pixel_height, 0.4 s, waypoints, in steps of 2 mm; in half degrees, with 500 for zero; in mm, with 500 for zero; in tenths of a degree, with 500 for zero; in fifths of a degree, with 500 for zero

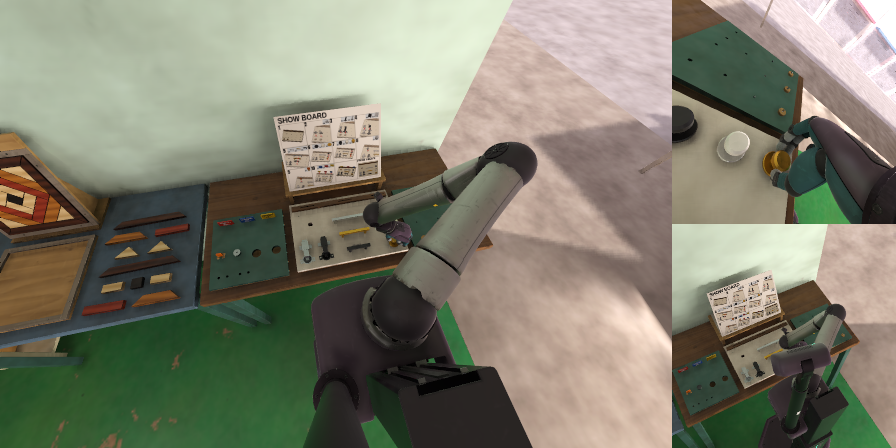R 236 824 405, 0 100 0, 100 0 3, 29, tips 15 24 124, 24 67 125, 6 69 125, -10 41 66, -22 39 59. Base. Head -12 60. Camera 1752, 0 87 50, 100 0 0

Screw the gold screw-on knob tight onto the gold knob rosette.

R395237464500500500481t502520495i499489497m500490497r500500497l501500497 B500500500 E501500
